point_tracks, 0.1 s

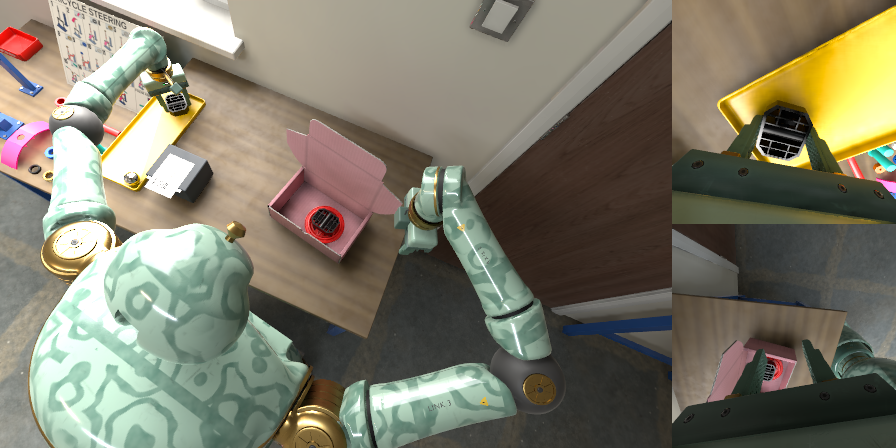R 148 29 690, -10 38 92, -7 92 -39, 50. L -499 -375 1004, -10 37 92, -88 39 -26, 58. Base. Camera 1641, 10 -37 -93
0: (423.5, 213.7, 0.579)
1: (403.6, 221.5, 0.703)
2: (404.0, 251.9, 0.676)
10: (160.6, 72.4, 0.893)
11: (163.1, 106.9, 0.994)
12: (188.3, 99.5, 1.014)
base: (0.000, 0.000, 0.000)

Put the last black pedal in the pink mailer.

10: (159.4, 69.8, 0.885)
11: (162.4, 104.8, 0.986)
12: (187.1, 97.5, 1.006)
